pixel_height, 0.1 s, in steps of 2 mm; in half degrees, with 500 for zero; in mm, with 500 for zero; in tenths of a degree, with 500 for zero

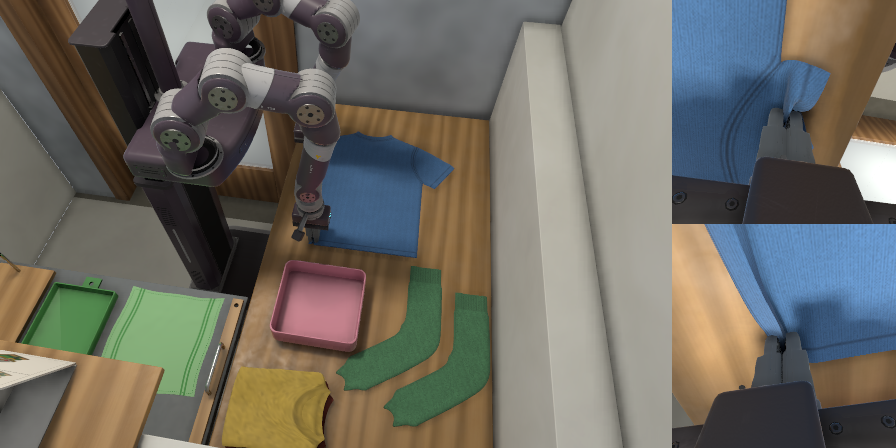R -72 1143 732, 1 100 0, 99 -1 -16, 6. L -82 1143 1031, 0 100 0, -99 0 17, 4. Base. Camera 1957, -1 83 56, 100 1 0

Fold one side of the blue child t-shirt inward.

R314235406500500500501 L313155406500500499497 B500500500
